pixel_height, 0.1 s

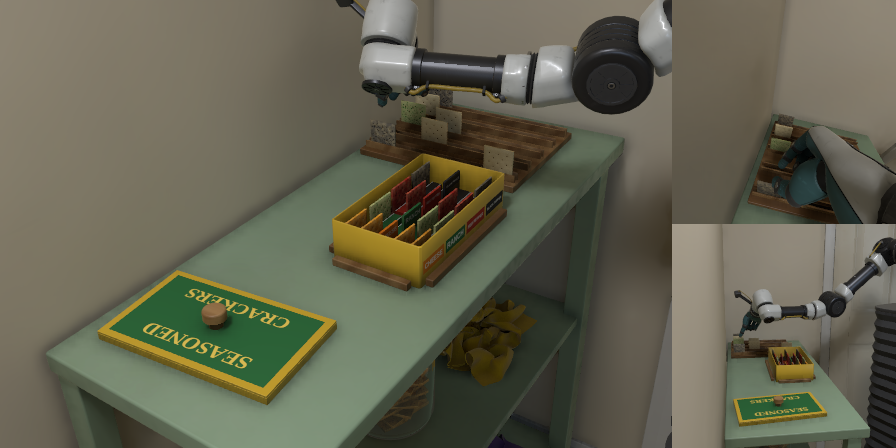R 65 480 1242, -30 90 33, 69 -4 72, 4, tips 15 33 124, 16 61 126, 6 44 74, -10 40 66, -22 39 59. Base. Camera 589, -3 50 86, 100 5 0

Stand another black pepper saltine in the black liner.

R388096109500500500501t500500500i500500500m500500500r500500500l500500500 B489483514
